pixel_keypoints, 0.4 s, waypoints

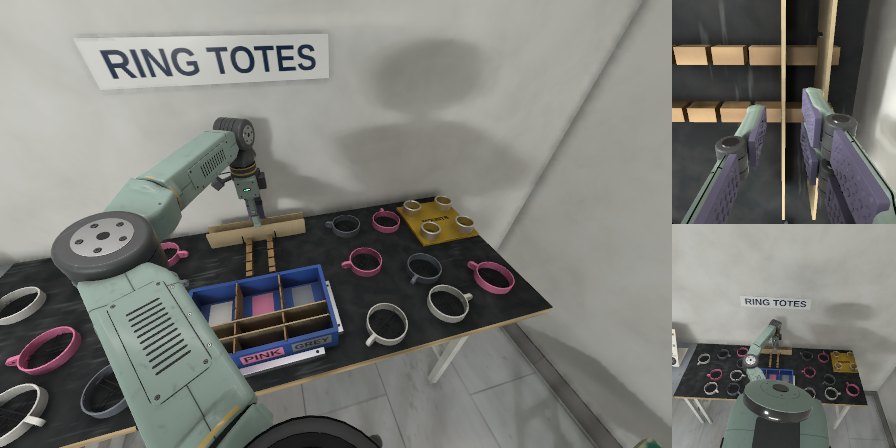R -231 -19 739, 0 77 64, -25 -62 74, 26. Base. Head -13 40. Camera 550, 0 -77 -64

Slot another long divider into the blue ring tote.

R414451532422509530422495528 B500500500
